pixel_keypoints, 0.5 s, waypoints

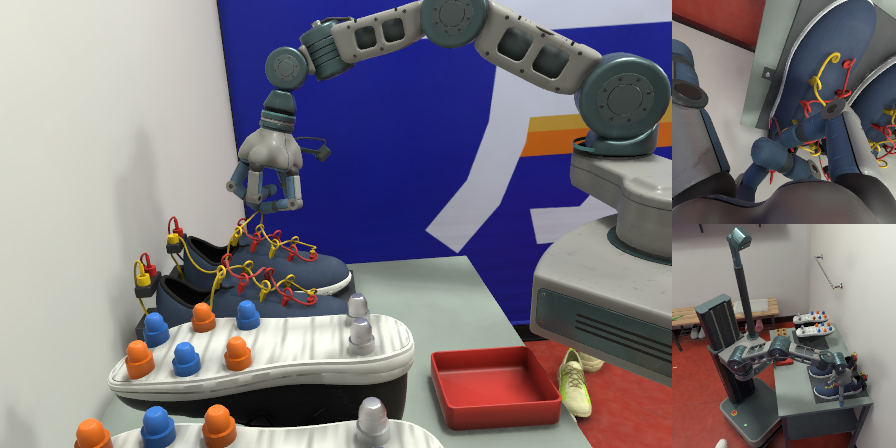R -137 -10 925, -21 96 20, -35 12 -93, 83, tips 0 -126 136, 7 0 129, 0 -24 98, -7 0 129. Base. Camera 433, -7 -94 -34

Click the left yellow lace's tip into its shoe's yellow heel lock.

R443397524442490520412496518t500500500i492500494m500500500r507500494 B500500500
